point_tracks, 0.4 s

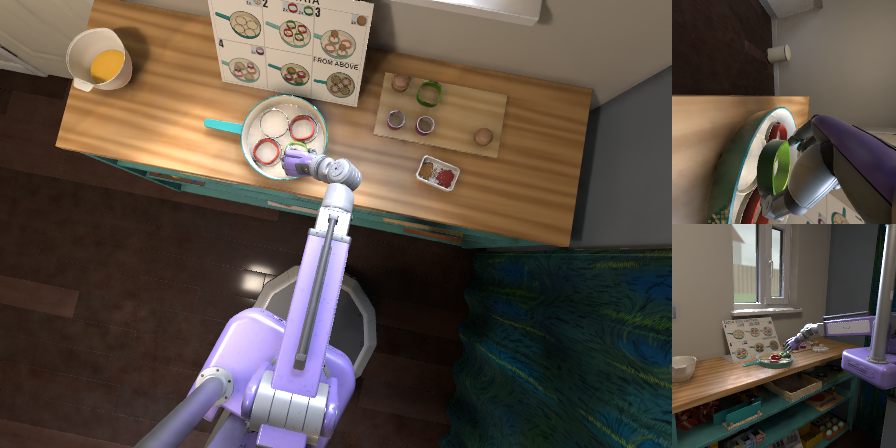R -114 -197 1062, -14 -59 80, -98 22 -1, 39, tips 15 6 122, 15 88 122, 7 32 70, -8 28 64, -17 31 57. Base. Camera 1105, 0 -8 -100
0: (297.6, 174.4, 0.966)
1: (305.1, 151.8, 1.062)
2: (284.9, 156.3, 1.061)
3: (0.015, 0.006, 0.122)
4: (0.015, 0.088, 0.122)
5: (0.007, 0.032, 0.070)
6: (-0.008, 0.028, 0.064)
7: (-0.017, 0.031, 0.057)
base: (0.000, 0.000, 0.000)

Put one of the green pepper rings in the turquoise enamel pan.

0: (297.2, 174.8, 0.972)
1: (301.8, 152.9, 1.068)
2: (287.0, 156.3, 1.067)
3: (0.016, 0.023, 0.121)
4: (0.015, 0.075, 0.123)
5: (0.007, 0.032, 0.071)
6: (-0.008, 0.028, 0.063)
